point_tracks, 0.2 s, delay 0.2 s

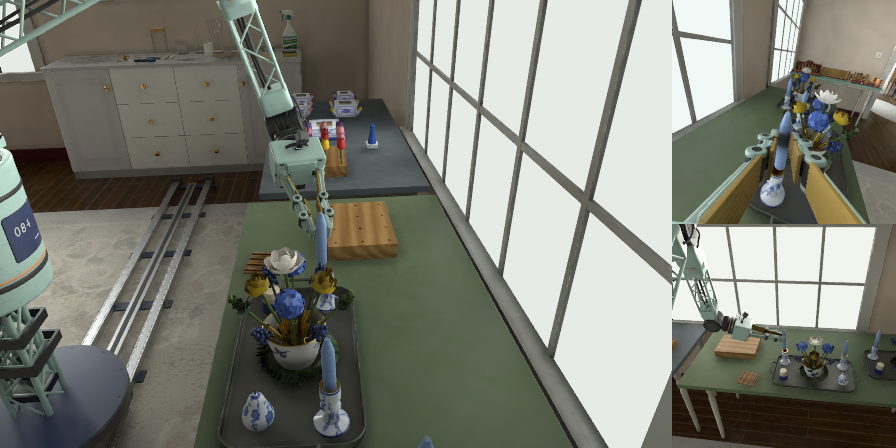R -37 4 1042, 27 74 -62, -96 15 -24, 19. Base. Camera 689, -3 -88 -48
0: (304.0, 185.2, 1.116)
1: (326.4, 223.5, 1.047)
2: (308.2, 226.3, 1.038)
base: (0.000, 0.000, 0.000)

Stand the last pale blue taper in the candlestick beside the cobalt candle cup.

0: (305.1, 189.8, 1.119)
1: (326.1, 227.6, 1.047)
2: (312.0, 230.0, 1.039)
